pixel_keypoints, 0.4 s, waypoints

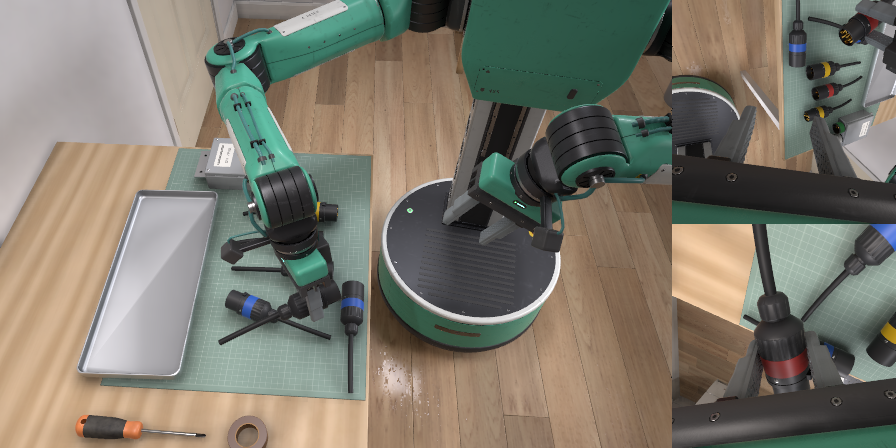R -41 124 851, 13 77 62, -43 -52 74, 40. L 190 2 766, -42 42 80, -86 -46 -20, 53. Camera 891, 0 -61 -79

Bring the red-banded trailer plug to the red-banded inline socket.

R457458522499552512478542502 L651472532566482506597525527
